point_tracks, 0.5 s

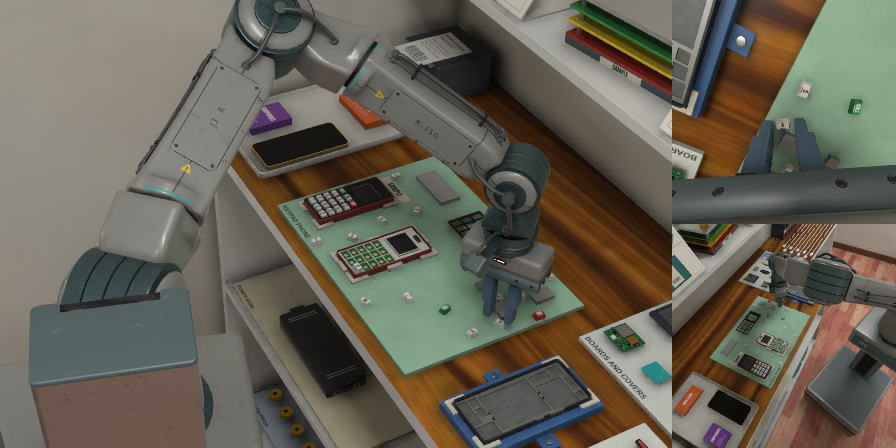R 222 116 1515, 0 77 63, -86 -33 40, 20. Base. Camera 1094, 0 -77 -64
0: (507.8, 241.5, 1.439)
1: (512.5, 314.4, 1.507)
2: (485.5, 303.9, 1.523)
base: (0.000, 0.000, 0.000)

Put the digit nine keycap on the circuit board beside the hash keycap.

0: (509.2, 243.8, 1.441)
1: (513.7, 316.5, 1.509)
2: (486.8, 305.7, 1.525)
